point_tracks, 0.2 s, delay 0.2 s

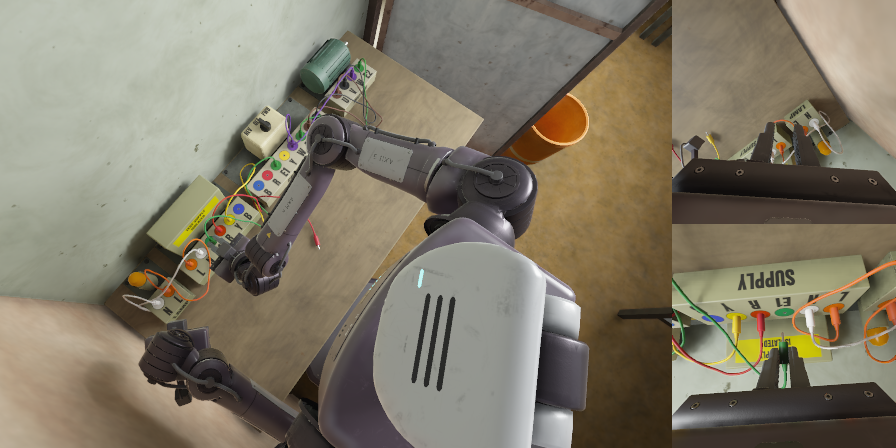R -314 49 999, -70 -35 62, -60 77 -23, 12. L -325 246 840, -21 13 97, -97 12 -23, 24. Base. Camera 1939, 5 -25 -97
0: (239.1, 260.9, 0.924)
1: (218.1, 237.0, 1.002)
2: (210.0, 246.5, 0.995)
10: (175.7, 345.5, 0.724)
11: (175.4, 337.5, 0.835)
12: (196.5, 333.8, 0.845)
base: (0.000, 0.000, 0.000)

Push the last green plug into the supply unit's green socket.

0: (232.4, 258.4, 0.956)
1: (209.7, 236.3, 1.029)
2: (204.8, 242.2, 1.024)
10: (175.8, 345.4, 0.724)
11: (175.4, 337.4, 0.835)
12: (196.5, 333.8, 0.845)
